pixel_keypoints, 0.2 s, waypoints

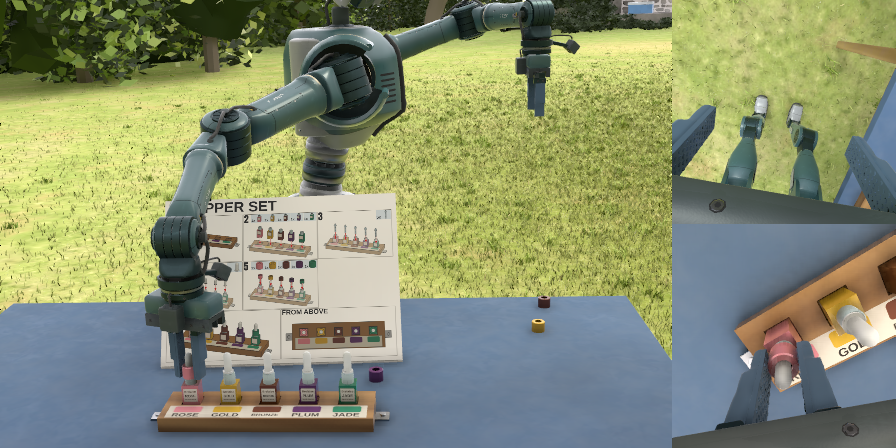R -222 221 1322, 5 97 26, 92 6 -38, 23. L 454 -265 1971, 4 97 25, -8 26 -96, 110. Base. Camera 612, -4 -97 -25

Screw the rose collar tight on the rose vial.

R347605500348711503360720497 L698246500 B500500500
